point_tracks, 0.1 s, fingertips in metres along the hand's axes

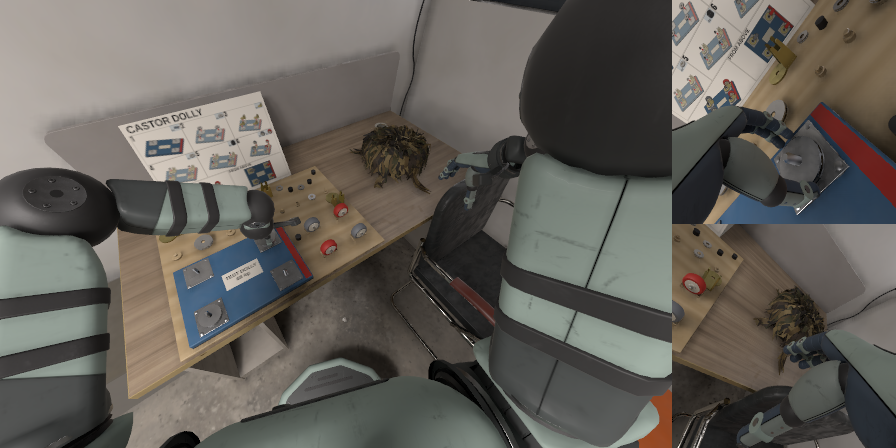R 263 -75 493, 0 61 79, -22 -77 60, 81, tips 13 -10 103, 18 89 104, 3 90 105, -11 90 102. L -210 36 664, -1 61 79, 54 67 -51, 50, tips 13 -7 105, 21 -70 106, 5 -70 105, -9 -36 47. Base. Camera 594, 0 -61 -79
0: (482.5, 139.6, 0.399)
1: (467.4, 205.6, 0.463)
2: (442.6, 174.5, 0.523)
3 thumb: (0.013, -0.010, 0.103)
4 index: (0.018, 0.089, 0.104)
5 middle: (0.003, 0.090, 0.105)
6 ring: (-0.011, 0.090, 0.102)
10: (252.8, 208.2, 0.569)
11: (268.9, 243.5, 0.646)
12: (259.9, 227.0, 0.682)
13 thumb: (0.013, -0.007, 0.105)
14 index: (0.021, -0.070, 0.106)
15 middle: (0.005, -0.070, 0.105)
16 ring: (-0.009, -0.036, 0.047)
base: (0.000, 0.000, 0.000)

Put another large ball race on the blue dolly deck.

0: (482.8, 139.6, 0.398)
1: (467.5, 205.6, 0.463)
2: (442.7, 174.5, 0.523)
10: (248.8, 199.8, 0.558)
11: (266.5, 238.2, 0.632)
12: (256.1, 219.1, 0.674)
13 thumb: (0.013, -0.002, 0.105)
14 index: (0.020, -0.076, 0.106)
15 middle: (0.005, -0.076, 0.105)
16 ring: (-0.009, -0.034, 0.052)
